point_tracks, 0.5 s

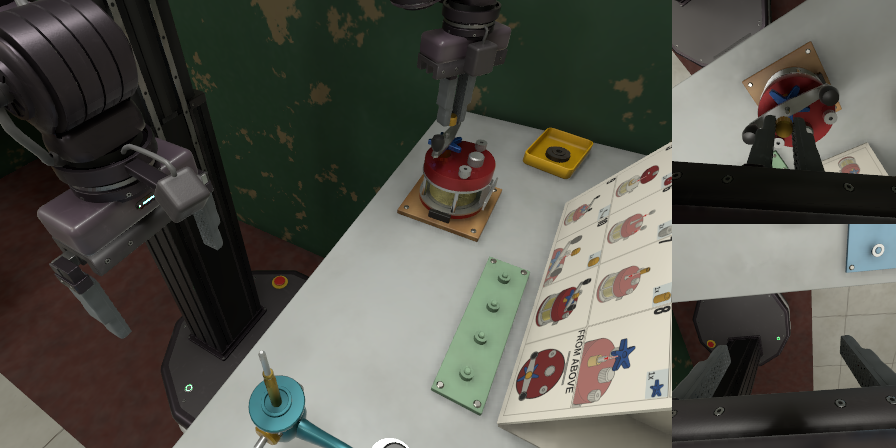R -162 50 401, 3 71 70, -51 61 -60, 110. L 171 -163 617, 2 72 69, 91 -30 29, 16. Base. Camera 489, -3 -71 -70
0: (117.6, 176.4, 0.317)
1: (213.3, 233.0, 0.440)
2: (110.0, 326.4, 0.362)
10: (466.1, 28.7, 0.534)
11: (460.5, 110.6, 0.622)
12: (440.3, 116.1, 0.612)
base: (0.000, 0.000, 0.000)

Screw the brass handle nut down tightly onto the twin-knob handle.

0: (116.7, 177.1, 0.317)
1: (212.8, 233.6, 0.439)
2: (109.3, 327.3, 0.361)
10: (465.0, 35.2, 0.544)
11: (454.9, 115.3, 0.631)
12: (445.1, 119.2, 0.624)
